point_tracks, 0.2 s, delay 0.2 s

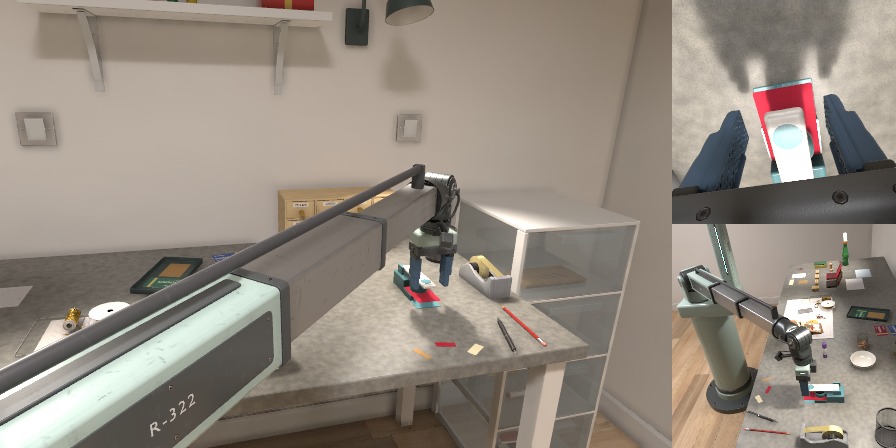R 215 131 1092, -3 95 30, -96 6 -26, 64. Camera 510, 3 -95 -30
0: (433.0, 230.7, 1.056)
1: (444.7, 278.5, 1.103)
2: (411.6, 281.7, 1.081)

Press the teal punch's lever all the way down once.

0: (433.6, 225.5, 1.052)
1: (435.4, 274.6, 1.093)
2: (422.2, 275.9, 1.084)
